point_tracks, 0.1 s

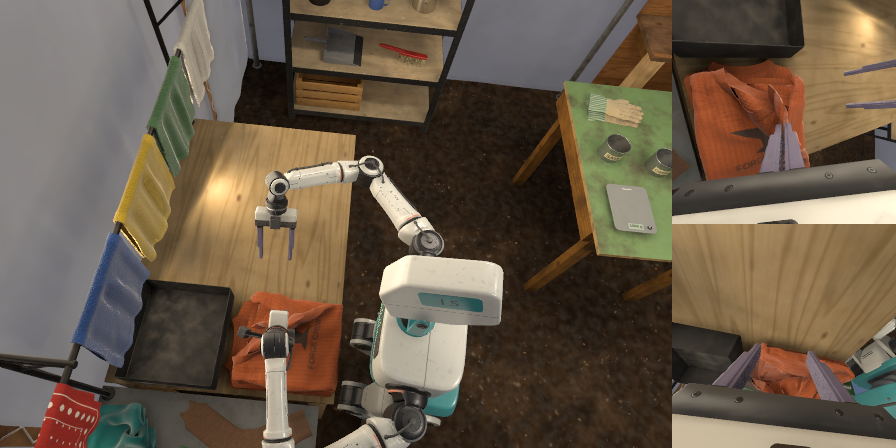R -200 101 1485, -8 87 49, 100 6 6, 84. L -166 299 1319, -9 5 100, 8 -99 6, 4. Base. Camera 2304, 6 -45 -89
0: (275.3, 222.0, 1.426)
1: (258.9, 252.6, 1.482)
2: (290.3, 254.4, 1.488)
10: (276.8, 332.7, 1.199)
11: (278.9, 320.8, 1.319)
12: (278.2, 328.8, 1.318)
base: (0.000, 0.000, 0.000)

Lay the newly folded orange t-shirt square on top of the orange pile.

0: (274.7, 223.9, 1.422)
1: (258.8, 254.7, 1.477)
2: (289.5, 255.2, 1.488)
10: (276.8, 332.9, 1.199)
11: (278.9, 321.4, 1.319)
12: (278.3, 328.3, 1.318)
